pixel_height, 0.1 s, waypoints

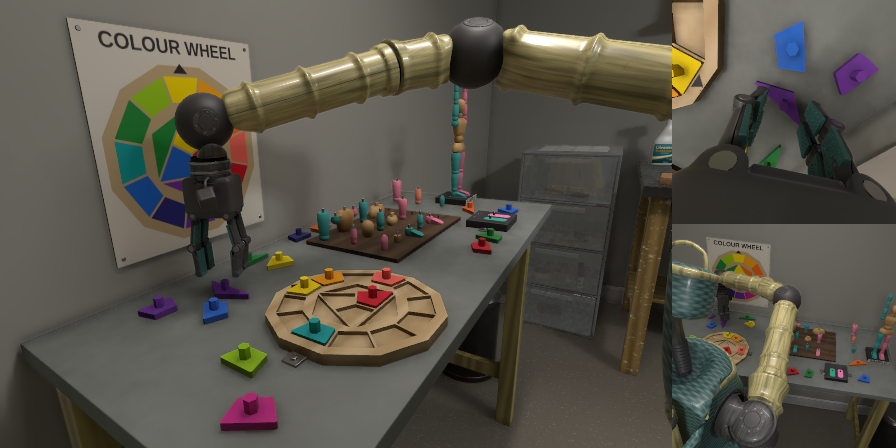R -203 237 626, 0 100 0, -99 0 12, 50. Base. Camera 297, -1 27 96, 100 4 0

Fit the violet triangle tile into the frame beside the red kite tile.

R221264054500500500475
